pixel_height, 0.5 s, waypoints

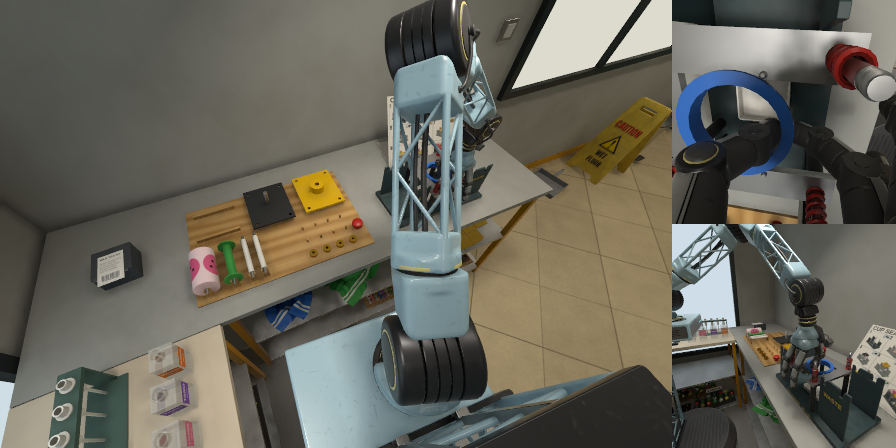R 406 748 769, -6 99 12, 40 14 -91, 0, tips 0 -11 175, 30 94 176, 0 10 177, -30 95 176. Base. Head -19 53. Camera 888, 0 80 60, 100 0 0

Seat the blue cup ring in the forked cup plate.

R443179140500500500500t500510496i500500500m500482492r500501500
